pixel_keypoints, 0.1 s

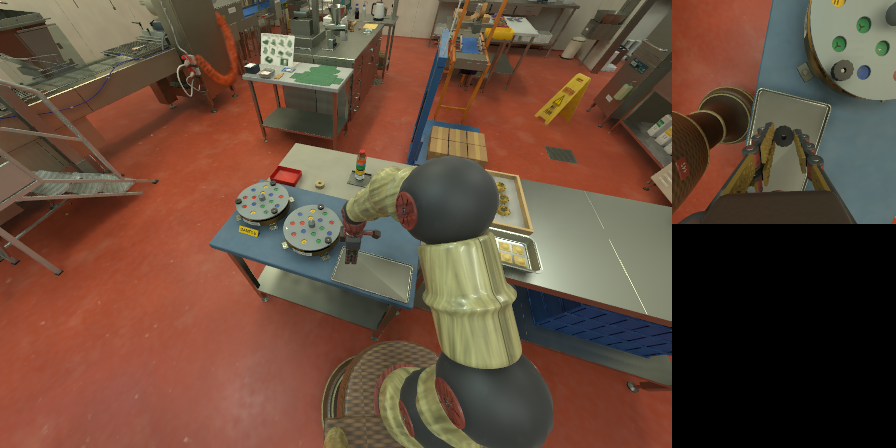R 60 130 905, 0 60 80, 4 -80 60, 30. Camera 1765, 0 -62 -79

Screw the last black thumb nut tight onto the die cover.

R505507488505540492504527485
